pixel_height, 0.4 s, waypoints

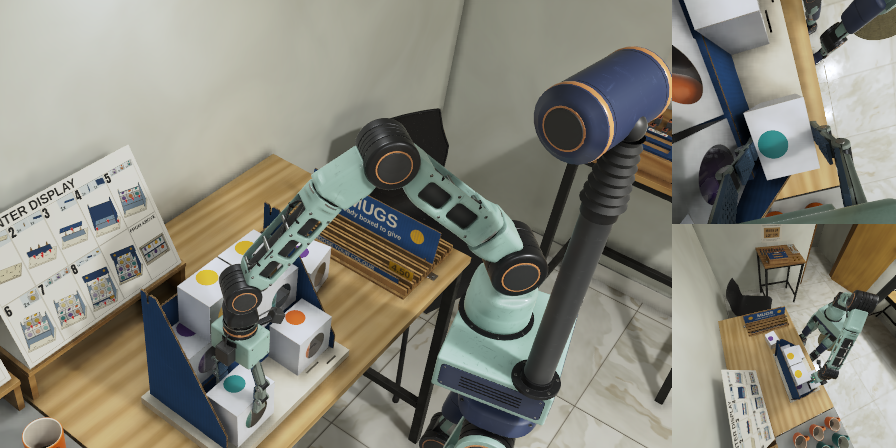R -77 1296 1022, 1 100 0, 80 -1 -60, 83. Base. Camera 1388, 6 64 77, 100 -9 0

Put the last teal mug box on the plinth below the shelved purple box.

R237392087500500500498 B500500500
